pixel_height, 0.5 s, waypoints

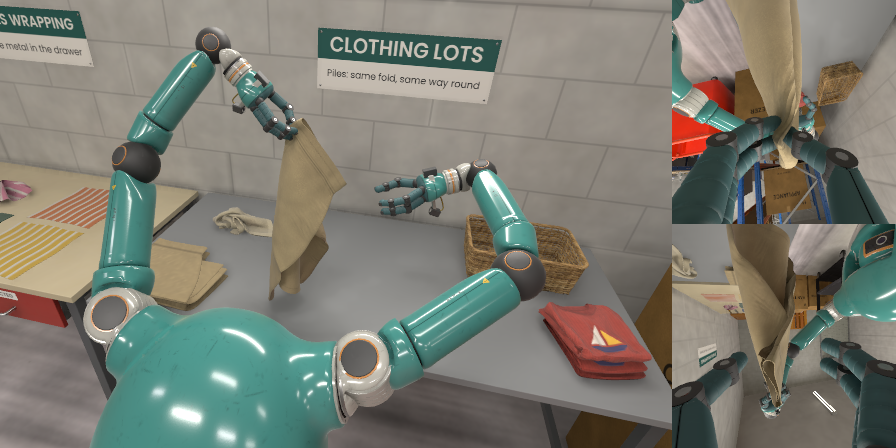R 133 434 842, -96 27 -5, 4 -1 -100, 77, tips 0 -47 146, 12 46 147, -12 46 147. L -88 284 870, 71 69 -14, 38 -20 90, 0, tips 0 5 145, 12 -11 147, -12 -12 146. Base. Camera 828, 2 52 85, 100 -4 0

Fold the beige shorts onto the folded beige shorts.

R364180428500482503505t500498500i500502500m500502500 L290130542500511500500t500475484i500522489m500520491 B500500500
